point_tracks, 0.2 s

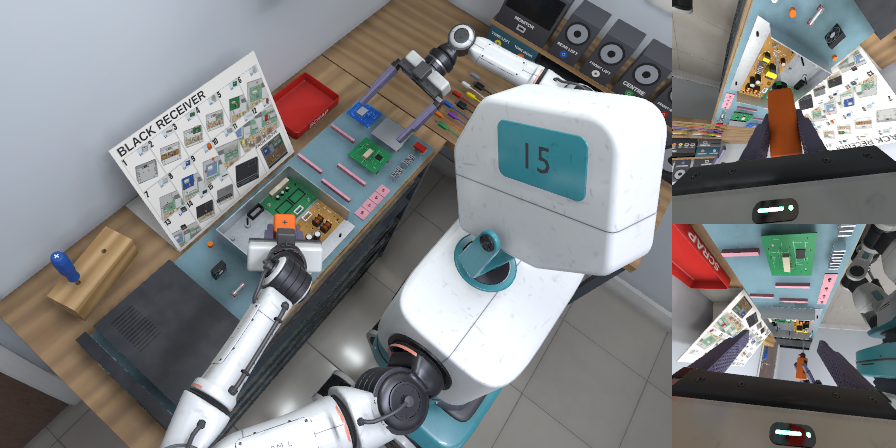R 115 -260 1205, -71 69 17, 63 72 -29, 128. L -108 15 999, -12 -28 95, -99 -4 -14, 42. Base. Camera 1109, 14 -48 -87
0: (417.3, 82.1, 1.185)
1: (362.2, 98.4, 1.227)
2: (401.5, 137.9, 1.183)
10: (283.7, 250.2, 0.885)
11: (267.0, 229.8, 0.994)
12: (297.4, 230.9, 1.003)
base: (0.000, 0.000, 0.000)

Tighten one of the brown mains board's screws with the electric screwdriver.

0: (417.4, 82.2, 1.185)
1: (362.3, 98.6, 1.227)
2: (401.6, 138.0, 1.183)
10: (283.9, 253.8, 0.897)
11: (270.5, 233.4, 1.008)
12: (295.6, 234.4, 1.015)
